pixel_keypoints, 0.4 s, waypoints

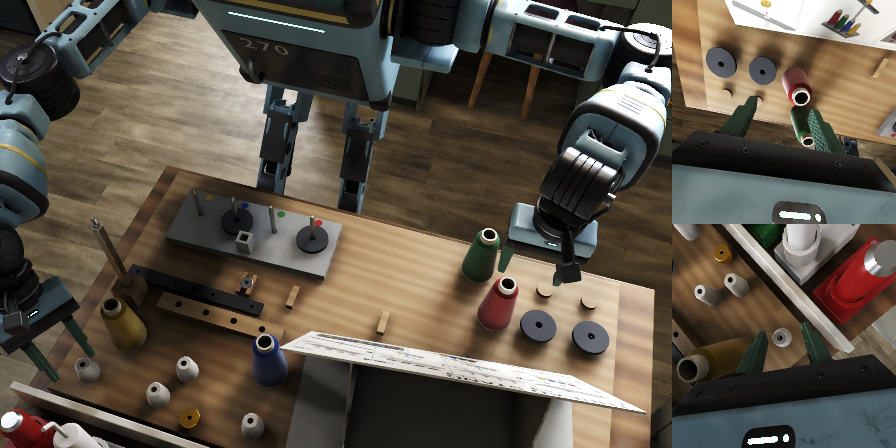R -401 206 945, 34 81 49, -74 55 -39, 48. L 294 70 947, -3 58 82, -96 -24 14, 72. Base. Camera 966, 0 -58 -81

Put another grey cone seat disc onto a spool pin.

R189613500255681500214723500 L787535481724590483787613482 B500500500
